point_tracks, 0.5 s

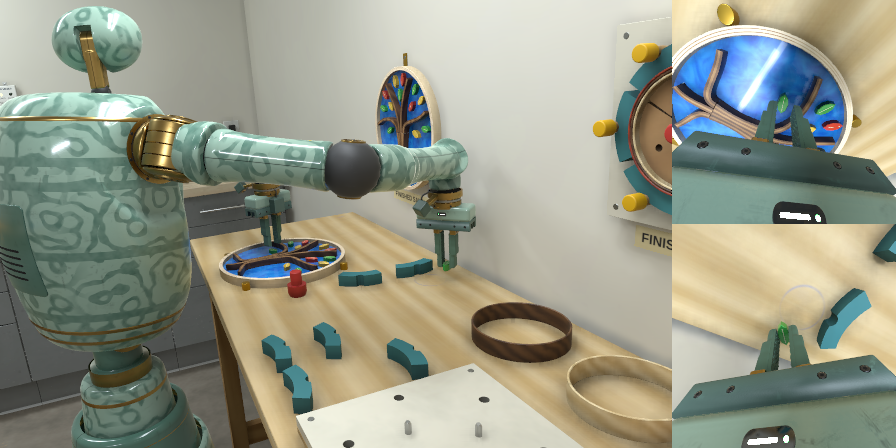R 231 77 1088, 8 96 26, -86 -6 50, 15. L -161 40 1325, 8 96 27, 70 -24 67, 21. Base. Camera 416, -8 -96 -26
0: (444.4, 203.9, 1.057)
1: (454.2, 260.7, 1.080)
2: (438.1, 259.1, 1.097)
10: (266.3, 192.7, 1.293)
11: (277.7, 236.8, 1.339)
12: (265.2, 241.0, 1.311)
base: (0.000, 0.000, 0.000)

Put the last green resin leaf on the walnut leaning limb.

0: (414.8, 177.7, 1.082)
1: (421.9, 232.9, 1.112)
2: (412.5, 233.5, 1.113)
10: (240.9, 171.1, 1.309)
11: (253.3, 215.4, 1.354)
12: (240.4, 219.1, 1.327)
